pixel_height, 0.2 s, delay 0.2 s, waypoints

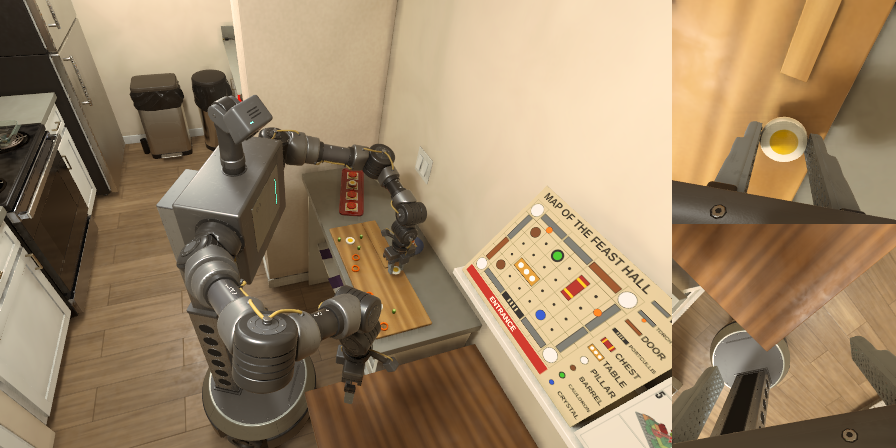R 85 956 449, 0 100 0, -19 0 -98, 110. L 284 1157 975, 1 100 0, 91 -1 42, 39. Base. Camera 1217, 3 69 72, 100 -4 0

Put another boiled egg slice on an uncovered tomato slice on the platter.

R352375261 L390257060500502501499 B500500500
